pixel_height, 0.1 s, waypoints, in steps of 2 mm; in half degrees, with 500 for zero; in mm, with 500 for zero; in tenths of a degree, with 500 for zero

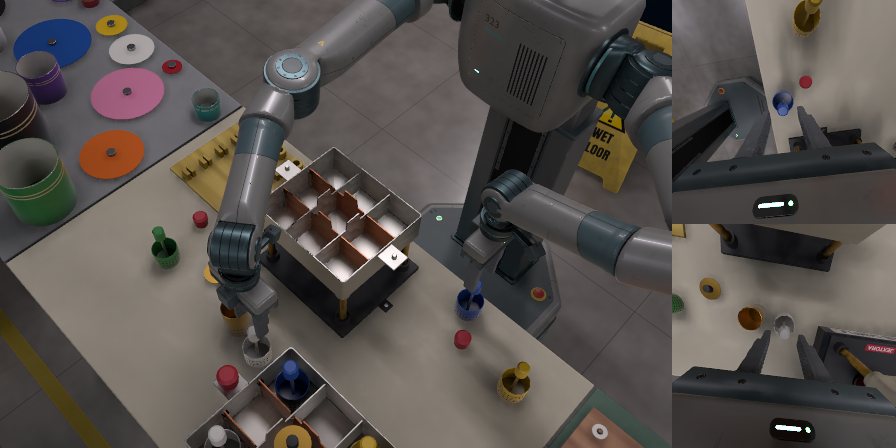R -153 1155 580, 1 100 0, 70 0 -71, 49. L 290 1157 681, 0 100 0, -71 -1 -70, 50. Base. Camera 2111, 0 82 57, 100 -1 0

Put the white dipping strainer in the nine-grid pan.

R250321477500500500500 L479274477499500501500 B501500501
